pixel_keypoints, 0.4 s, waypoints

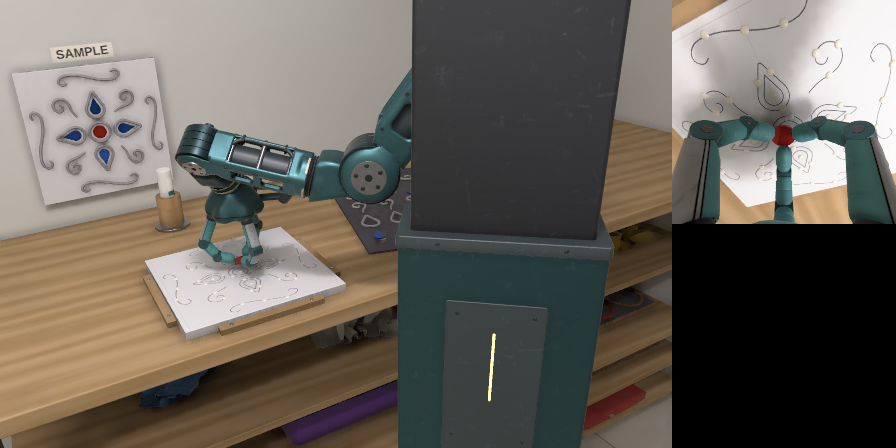R -170 68 1102, 5 91 41, -39 40 -83, 22, tips 0 -21 136, 17 10 136, -16 9 137. Base. Camera 538, -4 -91 -41

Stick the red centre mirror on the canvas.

R395466498407554493399563504t500503498i497496498m503496497 B500500500
